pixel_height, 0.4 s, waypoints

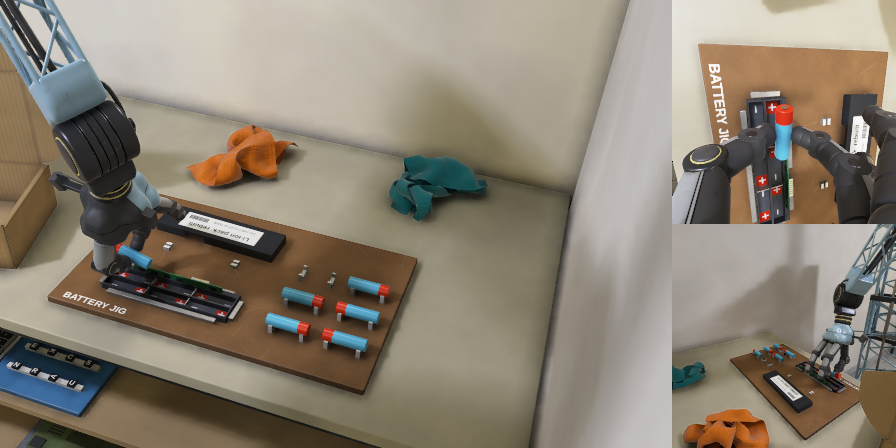R -292 761 912, -4 94 35, 40 -31 87, 14, tips 0 -20 175, 30 94 176, 0 17 178, -30 98 175. Camera 839, 3 61 80, 100 -4 0

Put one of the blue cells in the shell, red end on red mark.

R129252074500500500487t500507497i500500500m500487495r500500500
